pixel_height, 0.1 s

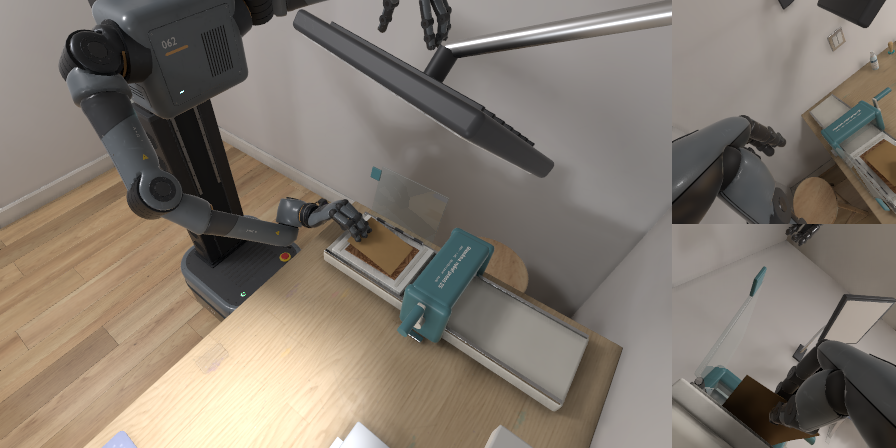R 52 694 601, 77 29 -57, 27 -95 -12, 0, tips 17 38 125, 24 53 126, 6 53 126, -13 48 121. L 135 306 778, 0 100 0, -77 0 63, 96, tips 17 13 122, 29 -106 123, 6 -107 125, -18 -107 121. Camera 790, -1 74 67, 100 2 0

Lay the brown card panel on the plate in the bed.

R363232090503499505500t500510497i499494498m500497498r500500500 L407032484
